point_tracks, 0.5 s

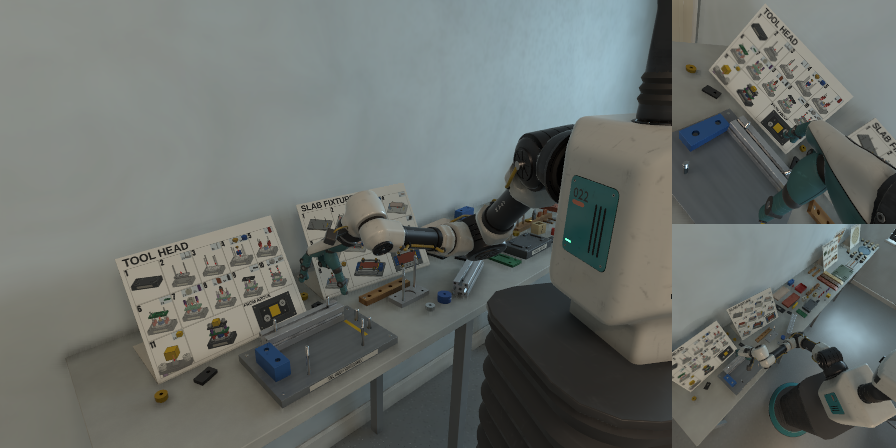R -30 139 1015, 1 93 36, -82 -20 54, 96, tips 15 -12 123, 24 105 124, 6 106 125, -10 40 66, -21 39 60. Base. Camera 664, -4 -94 -35
0: (321.1, 235.2, 0.972)
1: (342.6, 288.9, 0.984)
2: (303.0, 275.5, 1.046)
3: (0.015, -0.012, 0.123)
4: (0.024, 0.105, 0.124)
5: (0.006, 0.106, 0.125)
6: (-0.010, 0.040, 0.066)
7: (-0.021, 0.039, 0.060)
base: (0.000, 0.000, 0.000)

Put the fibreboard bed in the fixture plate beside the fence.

0: (320.6, 235.4, 0.972)
1: (342.2, 289.1, 0.984)
2: (302.6, 275.7, 1.047)
4: (0.023, 0.105, 0.124)
5: (0.006, 0.106, 0.126)
7: (-0.021, 0.040, 0.060)
base: (-0.016, -0.018, -0.013)
